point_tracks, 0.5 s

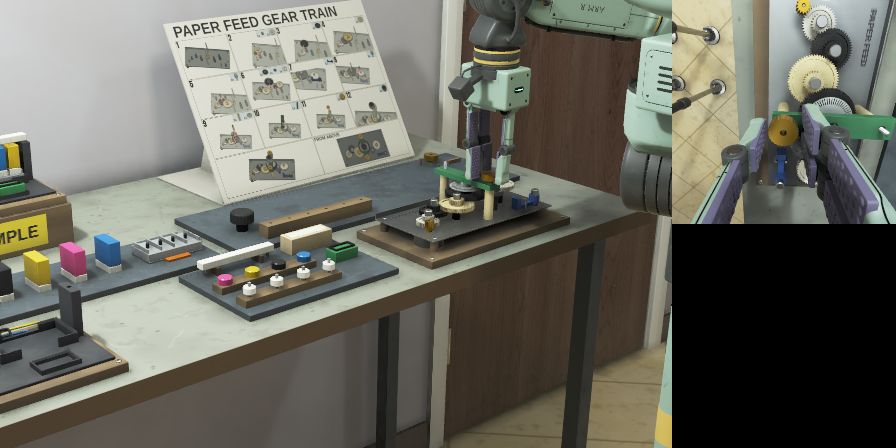R 220 -79 1591, -1 94 34, -67 -25 70, 31. Base. Camera 570, 1 -94 -34
0: (494.1, 84.0, 1.551)
1: (503.3, 171.0, 1.574)
2: (476.0, 163.2, 1.609)
base: (0.000, 0.000, 0.000)

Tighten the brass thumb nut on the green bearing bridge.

0: (494.1, 84.1, 1.551)
1: (506.1, 165.8, 1.598)
2: (473.0, 168.4, 1.585)
